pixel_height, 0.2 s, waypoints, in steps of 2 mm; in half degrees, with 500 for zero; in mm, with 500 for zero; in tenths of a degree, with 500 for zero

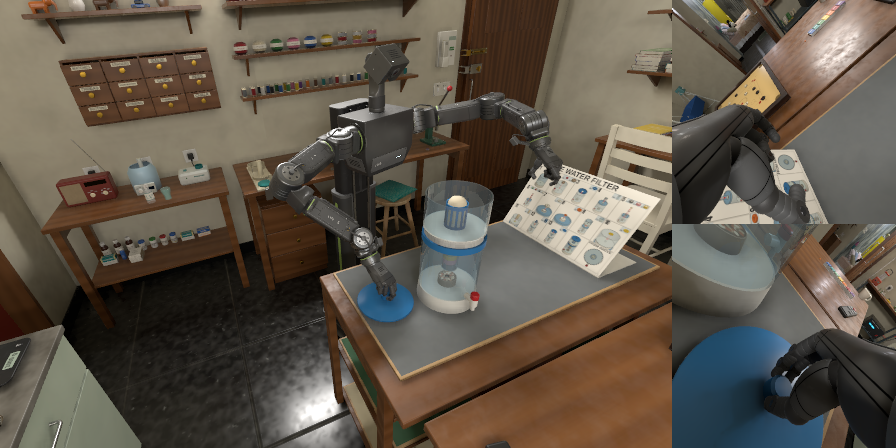R 111 764 813, 1 100 0, 64 -1 -77, 19, tips 13 22 104, 21 52 105, 4 55 105, -8 34 52, -17 33 47. L 662 506 1034, 0 100 0, -39 0 92, 34, tips 13 -7 93, 13 -71 93, 5 -37 62, -8 -34 56, -18 -33 50. Base. Camera 1570, -3 52 86, 100 7 0

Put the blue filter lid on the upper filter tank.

R385289411500499500485t502525490i497486495m500488495r500500499l500500498 L541181532500500500501t500500500i500500500m500500499r500500499l500500500 B500500500
